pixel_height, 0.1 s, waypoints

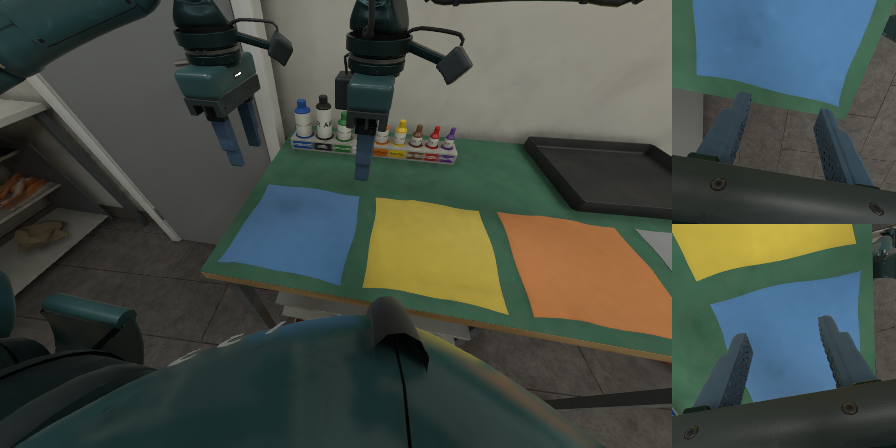R 45 196 305, -1 100 -1, -20 -1 -98, 55. L -151 197 341, 0 100 -1, -20 -1 -98, 53. Base. Head 12 49. Camera 389, 0 75 66, 100 0 0

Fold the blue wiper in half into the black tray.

R357177156500498500500 L247164155 B500500500 E501500
